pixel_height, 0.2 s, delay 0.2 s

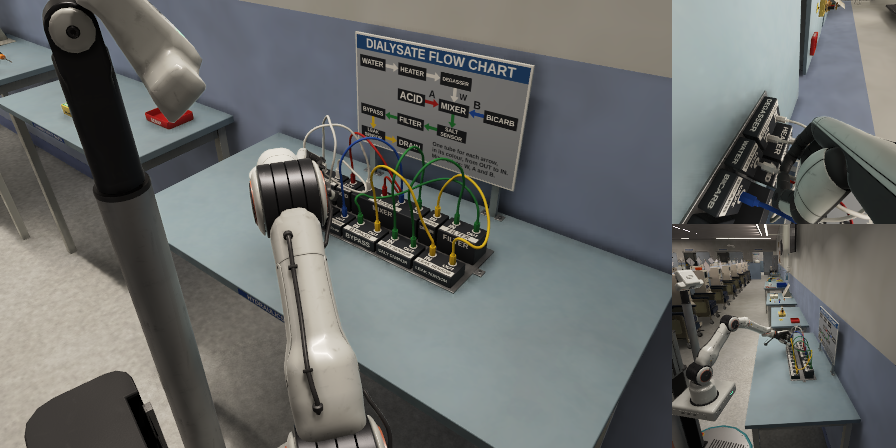R -45 746 1214, 75 53 39, -48 4 87, 0, tips 25 55 155, 26 74 157, 9 64 88, -14 62 79, -32 60 71. Base. Camera 836, -3 57 82, 100 5 0

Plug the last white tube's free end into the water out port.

R332191087500500500500t502516491i504484490m500500501r499500500l500500500 B500500500
